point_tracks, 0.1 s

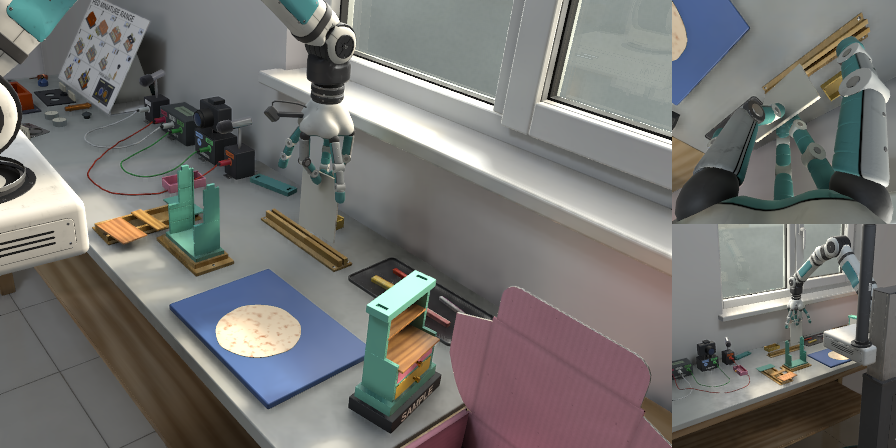R -26 -92 1249, -6 88 48, 77 -26 58, 4, tips 0 -12 147, 88 -28 146, 6 6 151, -7 8 147, -86 -28 147. Base. Camera 1461, 7 -88 -47
0: (325.1, 113.8, 1.191)
1: (316.5, 175.7, 1.242)
2: (326.4, 172.9, 1.256)
3: (0.000, -0.012, 0.147)
4: (0.088, -0.028, 0.146)
5: (0.006, 0.006, 0.151)
6: (-0.007, 0.008, 0.147)
7: (-0.086, -0.028, 0.147)
base: (0.000, 0.000, 0.000)

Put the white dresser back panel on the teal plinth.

0: (308.6, 94.3, 1.175)
1: (301.9, 157.5, 1.227)
2: (310.4, 155.2, 1.239)
3: (0.000, -0.010, 0.146)
4: (0.087, -0.028, 0.146)
5: (0.002, 0.003, 0.148)
6: (-0.005, 0.008, 0.147)
7: (-0.086, -0.028, 0.146)
